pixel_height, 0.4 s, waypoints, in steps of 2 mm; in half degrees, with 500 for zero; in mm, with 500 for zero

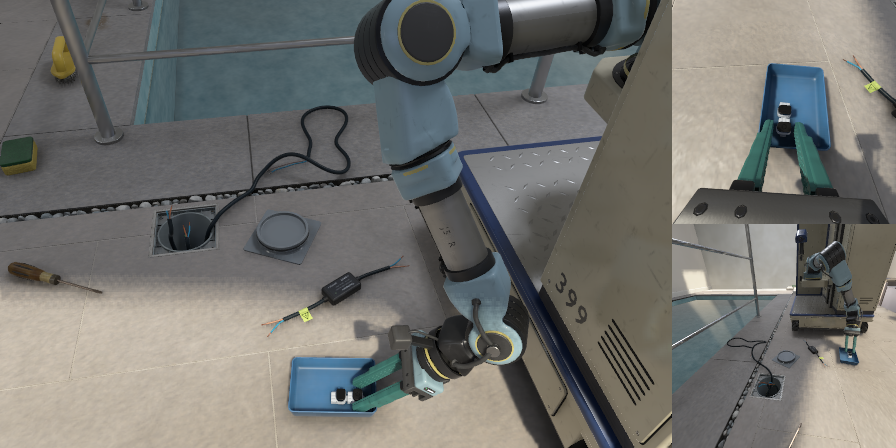R 40 737 379, -67 75 3, 3 0 100, 28. Camera 759, 0 71 71, 100 0 0

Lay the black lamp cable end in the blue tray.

R354347041500511499502
